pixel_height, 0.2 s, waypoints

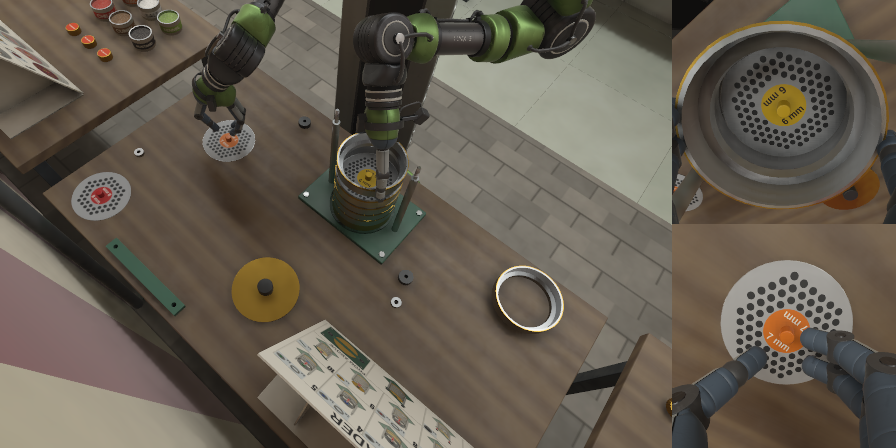R -223 797 669, 0 100 0, 100 0 -1, 25, tips 0 -21 145, 12 21 147, -12 20 147. L 108 666 485, 0 100 0, 15 0 -99, 126, tips 0 77 144, 12 -77 144, -12 -77 145. Base. Camera 851, 5 89 46, 100 -6 0

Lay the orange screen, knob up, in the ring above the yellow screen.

R224126051500500500501t500500500i500501500m500500500 L371161184500500500496t500483506i500514505m500514505 B500500500
